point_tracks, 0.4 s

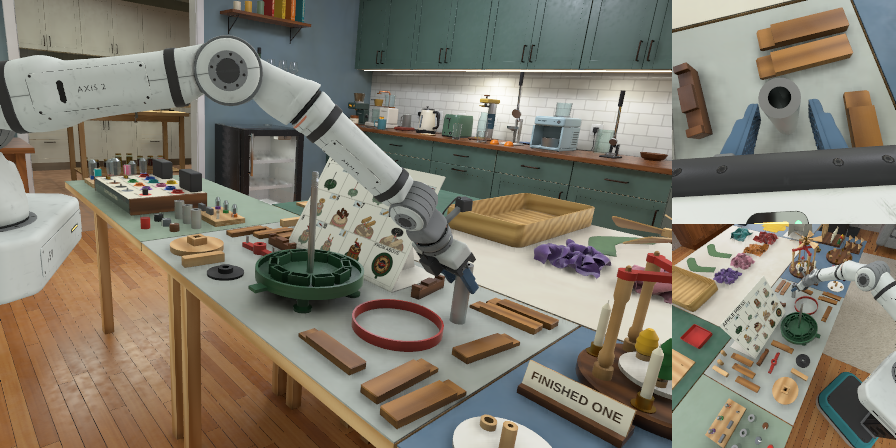R 252 115 923, 52 66 54, 52 26 -81, 48. Base. Camera 428, 7 -96 -26
0: (436.3, 242.4, 0.858)
1: (448.2, 274.3, 0.951)
2: (473.2, 286.5, 0.895)
base: (0.000, 0.000, 0.000)

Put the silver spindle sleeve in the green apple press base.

0: (438.1, 245.0, 0.863)
1: (454.6, 278.8, 0.945)
2: (469.6, 286.2, 0.911)
